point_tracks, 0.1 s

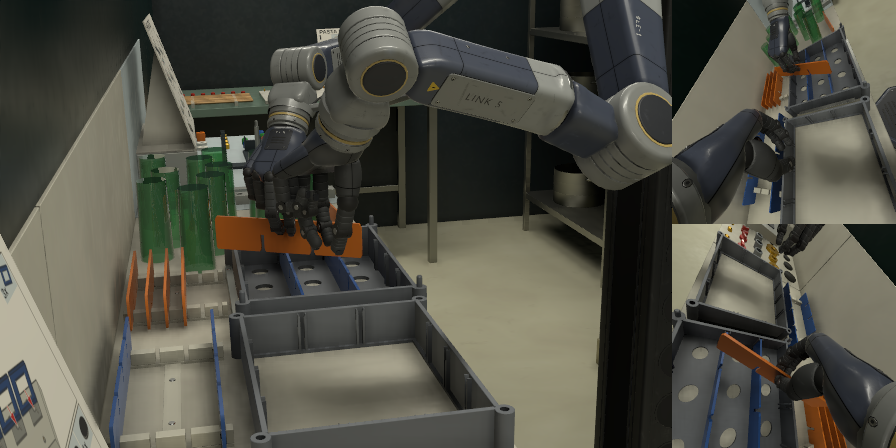R -69 2 1272, 2 96 28, -29 28 -92, 0, tips 15 40 124, 23 54 124, 6 54 124, -10 43 56, -22 41 51. L -7 16 980, 3 96 27, 57 21 -80, 15, tips 15 -32 124, 24 -62 125, 6 -61 125, -10 -40 66, -22 -39 60. Base. Camera 475, -3 -96 -27
0: (283.1, 141.2, 1.238)
1: (288.9, 222.2, 1.281)
2: (284.1, 226.1, 1.263)
3: (0.015, 0.040, 0.124)
4: (0.023, 0.054, 0.124)
5: (0.006, 0.054, 0.124)
6: (-0.010, 0.043, 0.056)
7: (-0.022, 0.041, 0.051)
10: (324.5, 129.3, 0.947)
11: (337.6, 241.1, 0.966)
12: (319.6, 234.1, 0.994)
13: (0.015, -0.032, 0.124)
14: (0.024, -0.062, 0.125)
15: (0.006, -0.061, 0.125)
16: (-0.010, -0.040, 0.066)
17: (-0.022, -0.039, 0.060)
base: (0.000, 0.000, 0.000)

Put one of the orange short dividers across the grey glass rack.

0: (293.6, 142.0, 1.233)
1: (298.6, 223.5, 1.276)
2: (296.0, 227.4, 1.257)
3: (0.017, 0.053, 0.118)
4: (0.022, 0.048, 0.122)
5: (0.006, 0.048, 0.121)
7: (-0.021, 0.041, 0.052)
10: (324.6, 129.4, 0.947)
11: (337.6, 241.2, 0.966)
12: (319.7, 234.2, 0.994)
15: (0.006, -0.062, 0.125)
16: (-0.010, -0.040, 0.065)
17: (-0.021, -0.039, 0.059)
